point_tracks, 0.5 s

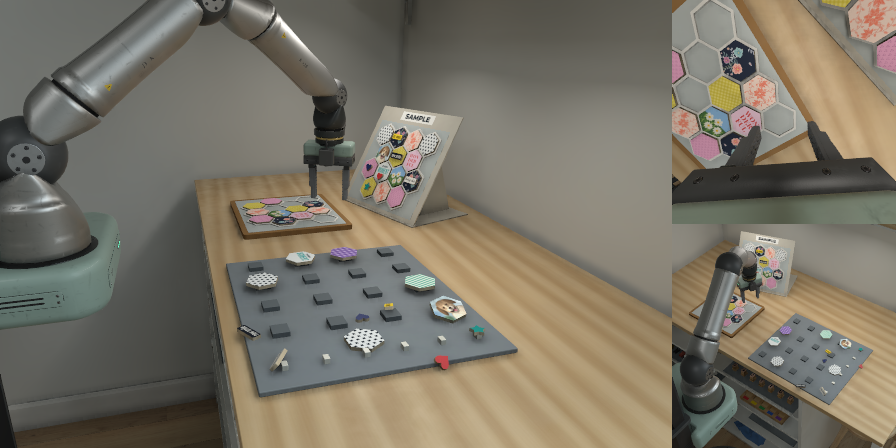R -15 -71 1262, -1 93 36, 98 7 -17, 62. Camera 1230, 0 -95 -32
0: (328.5, 141.6, 1.219)
1: (311.1, 191.3, 1.269)
2: (345.8, 193.5, 1.255)

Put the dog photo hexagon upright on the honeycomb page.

0: (354.5, 154.0, 1.087)
1: (332.9, 208.0, 1.139)
2: (372.0, 210.4, 1.132)
